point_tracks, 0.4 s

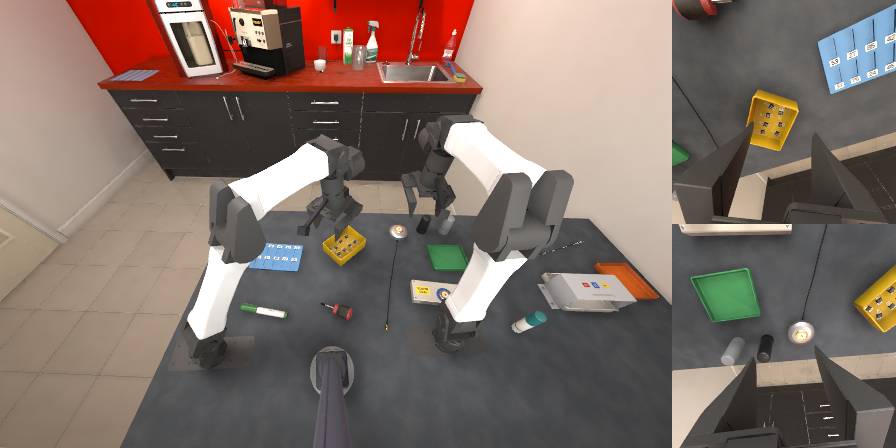R 261 -30 662, 1 57 82, -100 6 -3, 75. L -28 23 658, 6 61 79, -77 -48 43, 75. Camera 1462, 0 -66 -75
0: (438.4, 184.1, 0.564)
1: (439.1, 212.0, 0.664)
2: (407.4, 213.9, 0.661)
10: (320.9, 203.1, 0.563)
11: (313.7, 223.1, 0.678)
12: (337.8, 239.1, 0.638)

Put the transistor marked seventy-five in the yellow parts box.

done
